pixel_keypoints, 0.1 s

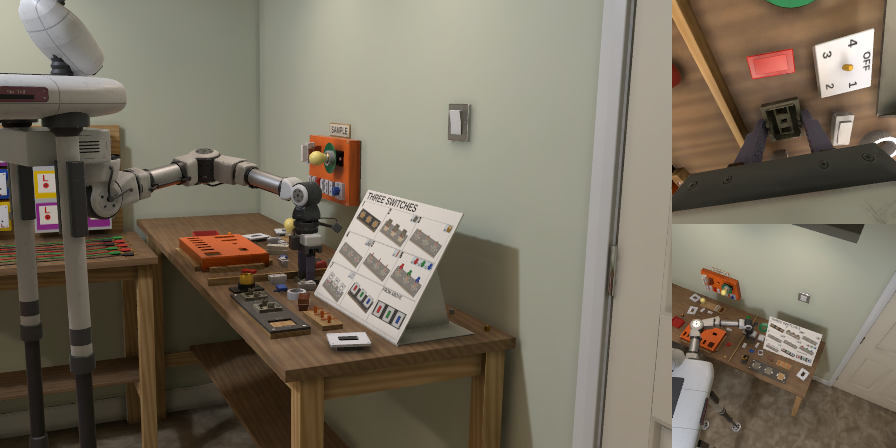R -81 141 1984, -1 99 17, 39 16 -91, 47. Base. Camera 1348, 1 -99 -17

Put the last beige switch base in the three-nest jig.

R470509500466571498473578502
